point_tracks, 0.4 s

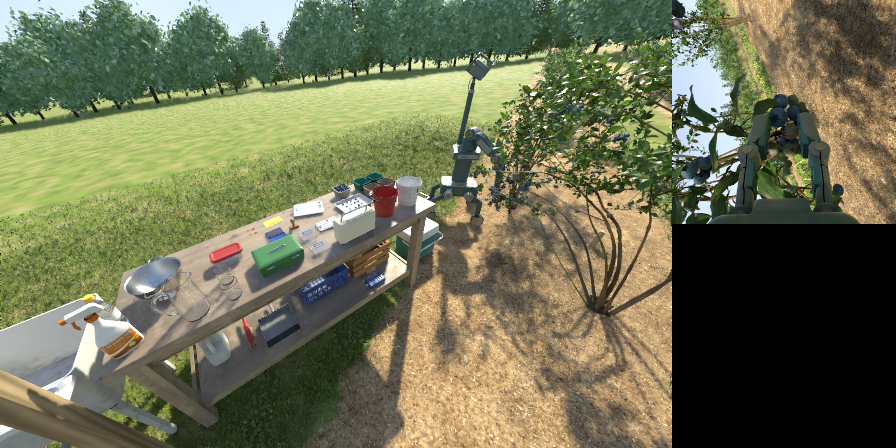R 1656 -179 2305, -31 80 -51, 30 59 75, 22. Base. Camera 1751, -9 -81 -58
0: (495.2, 196.9, 2.367)
1: (496.4, 204.2, 2.290)
2: (495.4, 206.9, 2.321)
base: (0.000, 0.000, 0.000)

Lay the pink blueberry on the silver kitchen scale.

0: (495.2, 196.8, 2.368)
1: (496.3, 204.3, 2.293)
2: (495.4, 206.7, 2.322)
